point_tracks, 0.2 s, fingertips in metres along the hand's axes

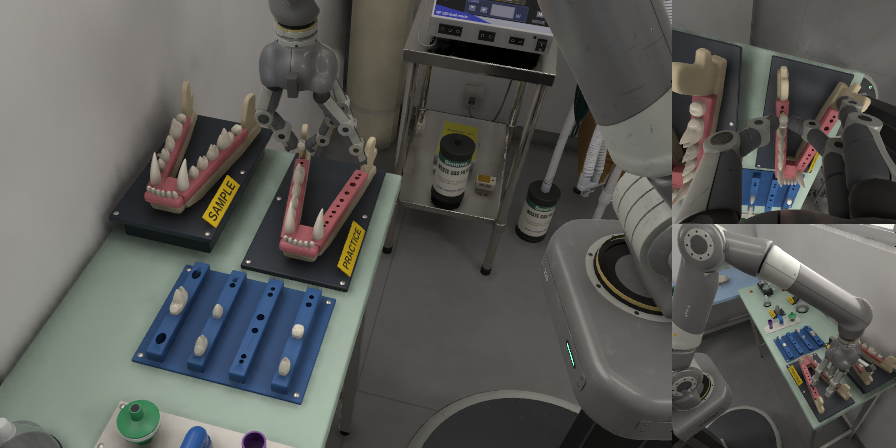R -54 -134 1056, 0 71 71, 100 6 -7, 9, tips 0 -18 176, 30 80 184, 0 14 178, -30 94 177. Base. Camera 746, 5 -72 -70
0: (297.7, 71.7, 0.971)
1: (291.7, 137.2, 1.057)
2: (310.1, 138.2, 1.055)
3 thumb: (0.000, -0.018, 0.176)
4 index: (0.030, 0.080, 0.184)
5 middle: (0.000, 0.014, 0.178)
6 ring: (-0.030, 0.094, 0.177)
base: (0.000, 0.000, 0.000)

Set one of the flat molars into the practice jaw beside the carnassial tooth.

0: (297.8, 74.9, 0.974)
1: (294.7, 140.0, 1.060)
2: (307.3, 140.7, 1.058)
3 thumb: (0.000, -0.010, 0.172)
5 middle: (0.000, 0.001, 0.173)
